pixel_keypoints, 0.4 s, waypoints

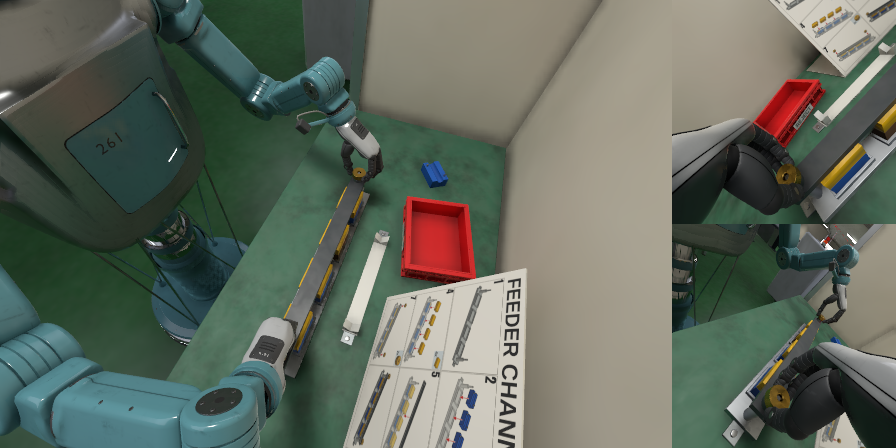R -97 215 500, -3 55 83, 26 -80 54, 22, tips 17 28 124, 23 68 126, 4 64 125. L 54 -122 730, -3 56 83, -90 -38 22, 22, tips 16 -28 124, 22 -65 126, 4 -66 126. Base. Camera 634, 3 -56 -83

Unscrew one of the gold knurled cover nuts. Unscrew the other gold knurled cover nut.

R429667501428709504452680495t497496500i501502500m501505500 L527363499515425491527422509t501494499i500504499m500503499 B500500500
